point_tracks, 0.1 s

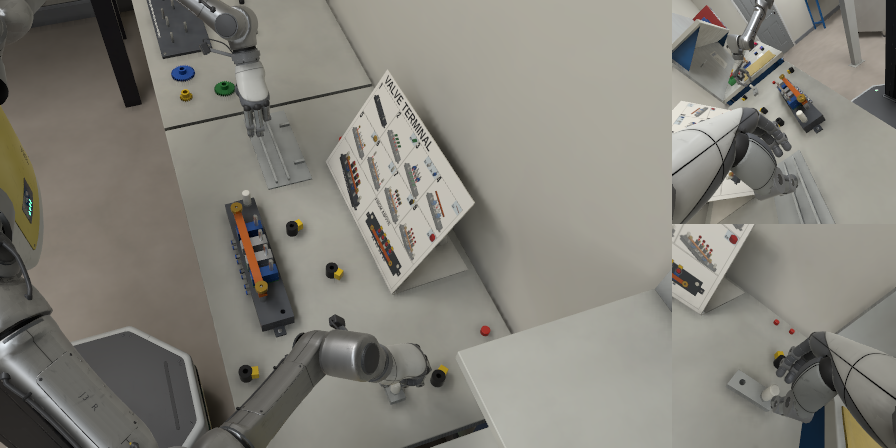R 117 293 1206, -2 60 80, 95 -25 21, 28, tips 15 29 134, 25 73 135, 6 72 135, -11 43 71. L -201 -240 1516, -2 59 81, -32 -77 55, 36, tips 14 -25 134, 26 -77 135, 7 -77 135, -11 -43 71. Base. Camera 1221, 2 -60 -80
0: (403.5, 349.1, 1.110)
1: (384.8, 380.4, 1.201)
2: (408.0, 372.9, 1.211)
3: (0.015, 0.029, 0.134)
4: (0.025, 0.073, 0.135)
5: (0.006, 0.072, 0.135)
6: (-0.011, 0.043, 0.071)
10: (246.3, 84.3, 1.419)
11: (248.1, 115.0, 1.531)
12: (253.9, 130.8, 1.500)
13: (0.014, -0.025, 0.134)
14: (0.026, -0.077, 0.135)
15: (0.007, -0.077, 0.135)
16: (-0.011, -0.043, 0.071)
base: (0.000, 0.000, 0.000)

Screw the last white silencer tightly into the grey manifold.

0: (403.3, 348.9, 1.110)
1: (384.9, 380.2, 1.201)
2: (408.1, 372.7, 1.211)
10: (246.2, 84.3, 1.419)
11: (248.2, 115.0, 1.531)
12: (253.9, 130.8, 1.500)
13: (0.015, -0.025, 0.134)
16: (-0.011, -0.043, 0.072)
